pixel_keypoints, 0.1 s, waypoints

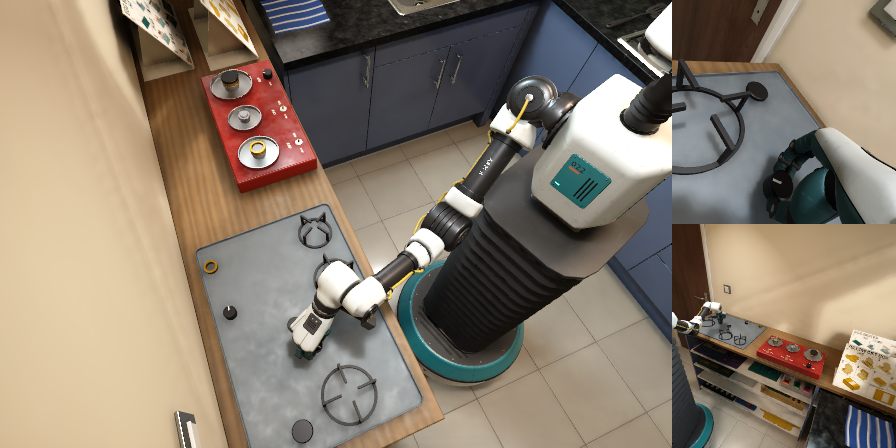R -51 298 994, 0 49 87, -66 66 -37, 26, tips 15 25 124, 24 66 125, 7 66 125, -10 41 57, -21 41 52. Base. Camera 1975, 0 -49 -87

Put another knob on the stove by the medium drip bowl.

R472594510481614505469624514t501517496i499492498m499492498r500502499l500501499 B500500500
